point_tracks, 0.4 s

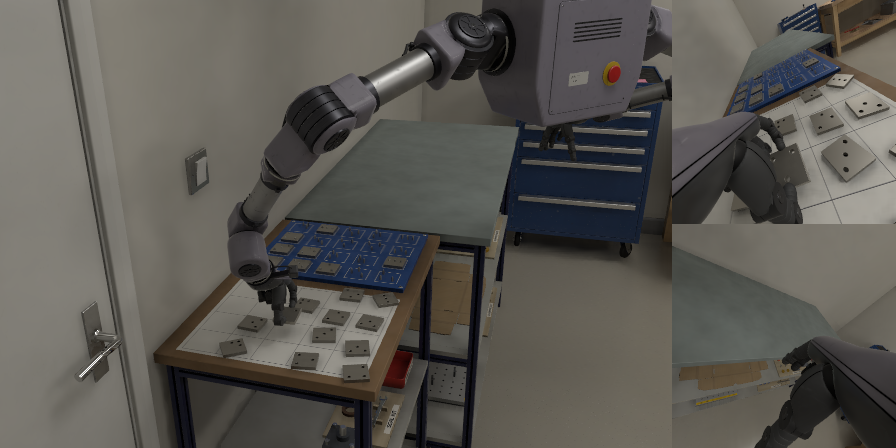R 647 -211 1994, 2 92 40, -47 -34 82, 96, tips 15 -12 123, 26 105 124, 5 106 125, -16 106 122, -40 102 103. L -107 200 1479, 17 92 35, -14 37 -92, 28, tips 15 -17 109, 23 -75 109, 5 -44 63, -12 -42 56, -28 -39 51. Base. Camera 809, -2 -92 -40
0: (561.8, 110.2, 1.946)
1: (572.2, 155.9, 1.947)
2: (543.0, 145.7, 2.041)
3: (0.015, -0.012, 0.123)
4: (0.026, 0.105, 0.124)
5: (0.005, 0.106, 0.125)
6: (-0.016, 0.106, 0.122)
7: (-0.040, 0.102, 0.103)
10: (274.0, 265.7, 1.437)
11: (283.2, 321.3, 1.457)
12: (287.6, 310.3, 1.501)
13: (0.015, -0.017, 0.109)
14: (0.023, -0.075, 0.109)
15: (0.005, -0.044, 0.063)
16: (-0.012, -0.042, 0.056)
17: (-0.028, -0.039, 0.051)
base: (0.000, 0.000, 0.000)

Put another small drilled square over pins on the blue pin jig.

0: (561.8, 110.2, 1.946)
1: (572.2, 155.9, 1.947)
2: (543.1, 145.8, 2.041)
10: (290.2, 247.0, 1.519)
11: (299.3, 298.3, 1.545)
12: (302.0, 291.6, 1.575)
13: (0.017, -0.029, 0.106)
14: (0.022, -0.065, 0.106)
15: (0.005, -0.045, 0.063)
16: (-0.012, -0.043, 0.056)
17: (-0.027, -0.040, 0.051)
